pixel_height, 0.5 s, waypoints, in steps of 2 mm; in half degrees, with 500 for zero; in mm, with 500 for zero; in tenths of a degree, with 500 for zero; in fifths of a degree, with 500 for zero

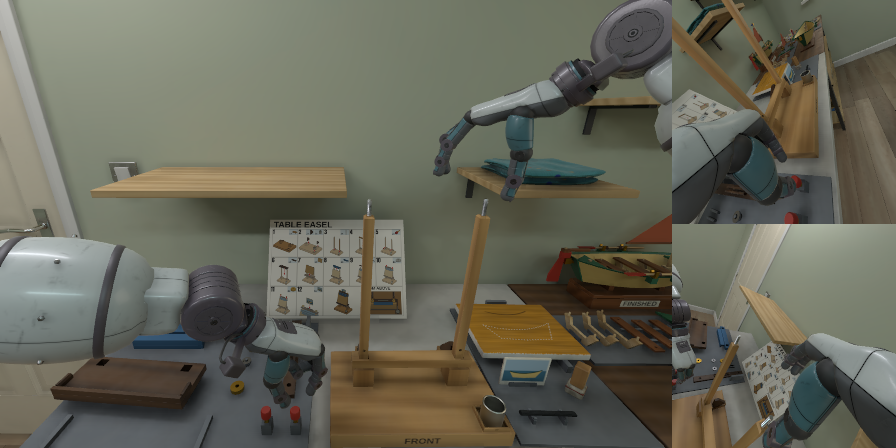R 242 109 537, -16 97 16, -70 -22 68, 100, tips 21 -2 153, 34 118 155, 10 118 155. L -69 480 425, -1 100 1, -86 0 -51, 15, tips 21 -33 153, 23 -83 155, 8 -54 93. Base. Head 0 20. Camera 1389, 0 34 94, 100 0 0

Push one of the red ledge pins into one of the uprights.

R474176640t500500500i500500500m500500500 L296401444498501499499t500500500i500500500m500500500 B500500500 E499500
